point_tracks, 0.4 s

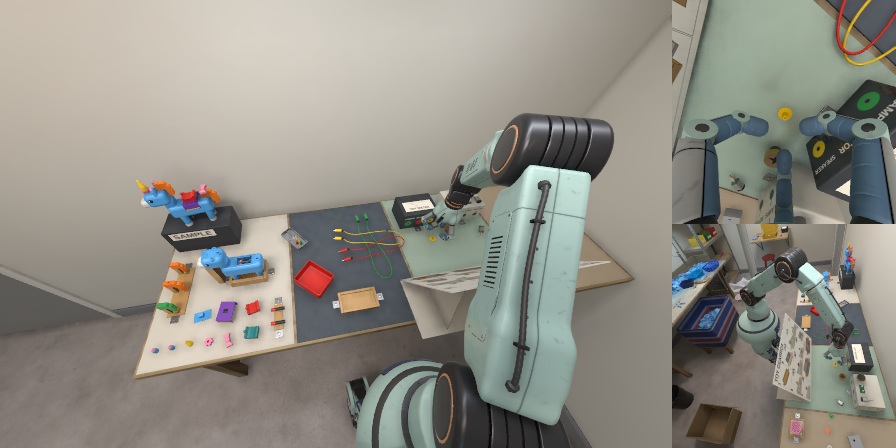R 386 26 852, 0 62 79, -22 -77 60, 38, tips 0 -27 132, 24 13 133, -23 14 132. Base. Camera 748, 0 -62 -78
0: (448.9, 208.7, 0.758)
1: (440.2, 235.9, 0.834)
2: (432.7, 223.9, 0.870)
3: (0.000, -0.027, 0.132)
4: (0.024, 0.013, 0.133)
5: (-0.023, 0.014, 0.132)
base: (0.000, 0.000, 0.000)

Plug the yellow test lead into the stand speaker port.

0: (446.0, 212.9, 0.784)
1: (437.9, 239.1, 0.860)
2: (430.7, 227.3, 0.895)
3: (0.000, -0.028, 0.133)
